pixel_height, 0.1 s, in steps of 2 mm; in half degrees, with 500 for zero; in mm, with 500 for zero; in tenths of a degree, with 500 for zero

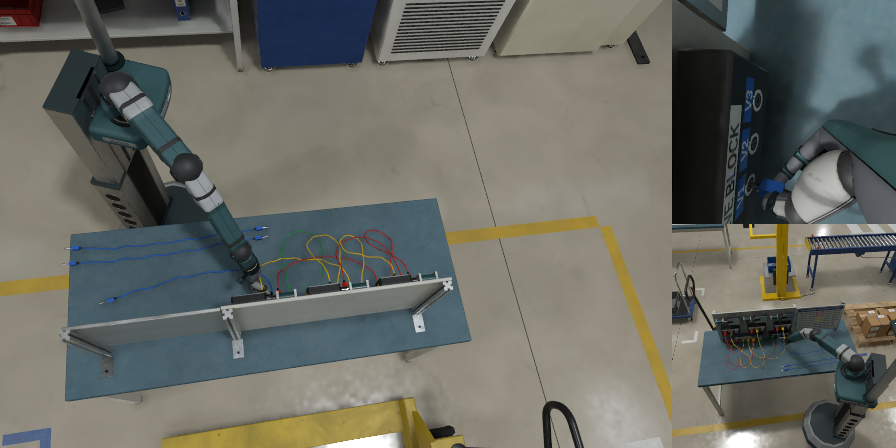R -36 1849 438, 78 33 -53, -39 92 0, 3, tips 17 34 124, 16 60 126, 6 45 63. Base. Camera 2802, 10 92 37, 99 -11 0

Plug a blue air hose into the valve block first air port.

R270297477500500500507t500493500i500507499m500499502 B500500500
